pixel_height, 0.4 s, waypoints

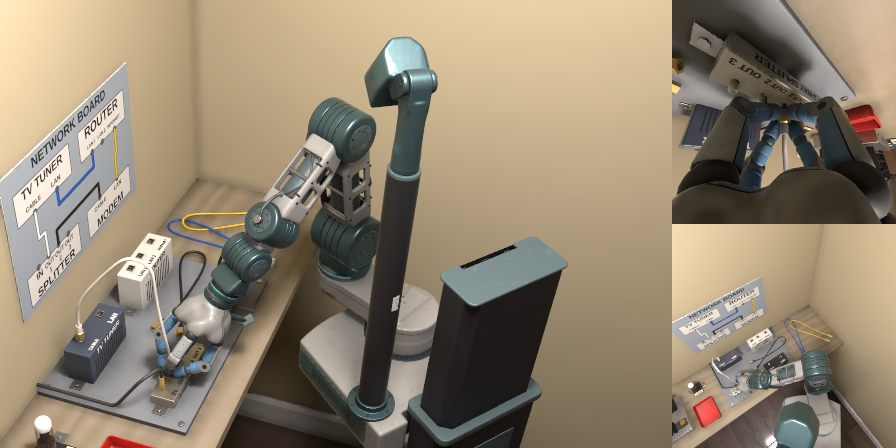R -220 1250 1171, -51 81 -28, -16 -41 -90, 14, tips 0 -16 156, 16 0 157, 0 16 157, -15 0 157. Base. Camera 1312, 4 61 79, 100 -7 0

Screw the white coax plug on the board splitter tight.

R170365063500595500486t500514493i479500488m500479487r522500487 B500500500
